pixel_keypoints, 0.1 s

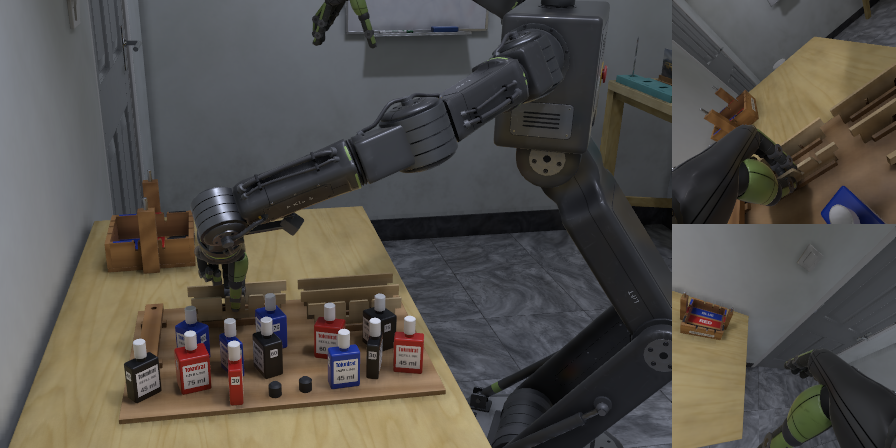R 17 -367 1526, 0 93 37, -93 -13 33, 96, tips 15 -12 123, 21 106 124, 4 106 125, -13 107 122, -28 104 102. L -160 119 1205, 0 90 44, 16 43 -89, 1, tips 15 -37 125, 24 -53 126, 6 -53 126, -10 -40 66, -22 -39 60. Base. Camera 611, 0 -93 -37

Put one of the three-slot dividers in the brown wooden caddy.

R508138500t500500500 L392477490397584493397577489t501489496i498503497m500502497r500500497l501500498 B500500500
